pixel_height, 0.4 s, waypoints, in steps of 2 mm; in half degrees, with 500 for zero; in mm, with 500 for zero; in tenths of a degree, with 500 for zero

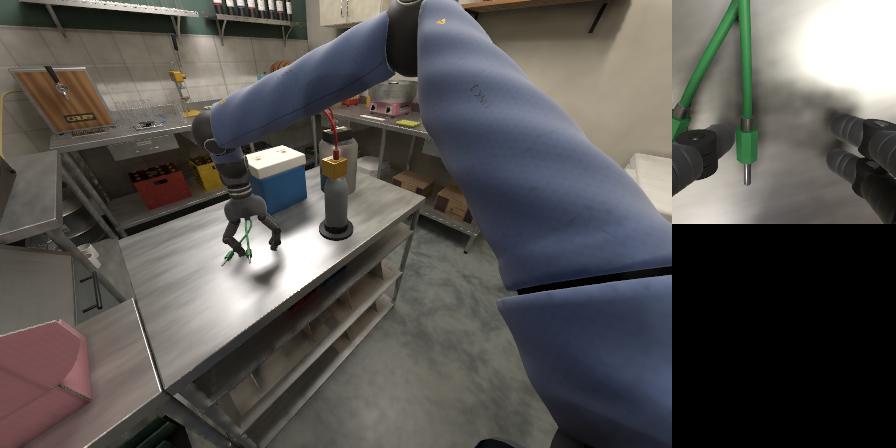R -247 480 520, 6 99 -10, 93 -3 36, 73, tips 0 -50 175, 15 45 177, -15 46 177. Base. Camera 1342, 0 60 80, 100 0 0

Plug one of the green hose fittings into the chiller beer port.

R257247429500501498489t500508493i500496493m500495493 B500500500
